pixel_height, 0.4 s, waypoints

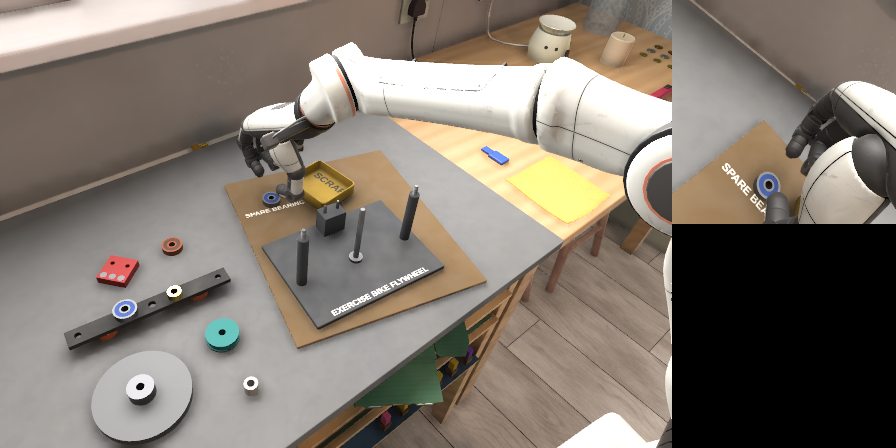R -72 597 690, -1 100 0, -67 0 74, 26, tips 23 33 154, 23 100 156, 9 61 106, -14 57 93, -30 56 84. Base. Camera 641, 5 70 71, 100 -7 0

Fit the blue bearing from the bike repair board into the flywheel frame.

R271201003500500499499t500500501i499500500m500500500r500500499l501500500 B500500500
